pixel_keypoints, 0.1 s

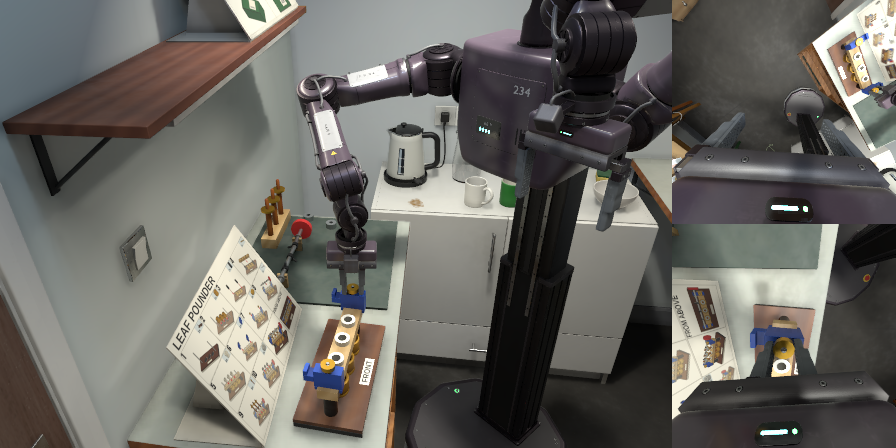R 39 151 1228, 4 85 52, 100 0 -7, 28. L 303 -28 706, 4 85 52, -63 -39 68, 110. Base. Camera 930, -4 -85 -52

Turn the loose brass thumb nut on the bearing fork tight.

R514531500502594501528595499 L740341500681443500769495500 B500500500
